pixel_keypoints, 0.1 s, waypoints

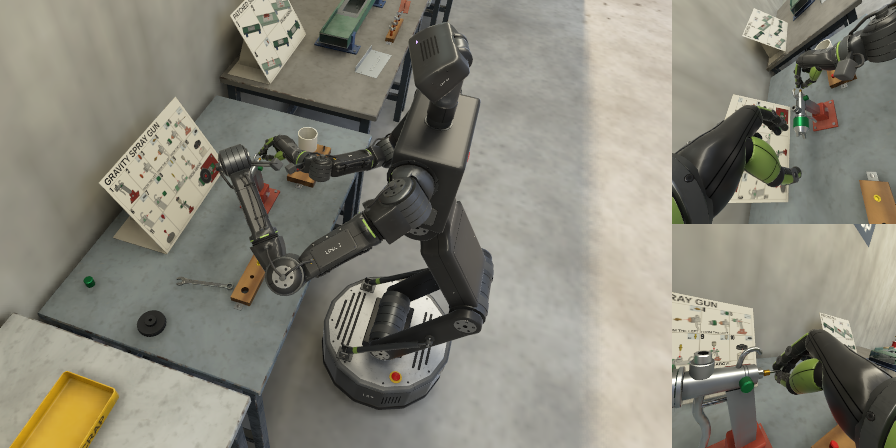R -232 -225 1608, -76 20 62, -27 -96 -3, 0, tips 15 41 124, 25 52 126, 6 51 124, -10 41 58, -21 41 53. L -268 -117 1384, -18 59 78, 11 80 -59, 62, tips 15 -8 124, 24 -85 126, 7 -86 125, -10 -40 66, -21 -39 60. Base. Camera 2042, 6 -64 -77

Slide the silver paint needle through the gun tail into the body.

R452381495428404496425392496t501506498i498494498m500500501r499500500l501499501 L404391500403455498404418501t500500500i500500500m500500500r500500500l500500500 B500500500
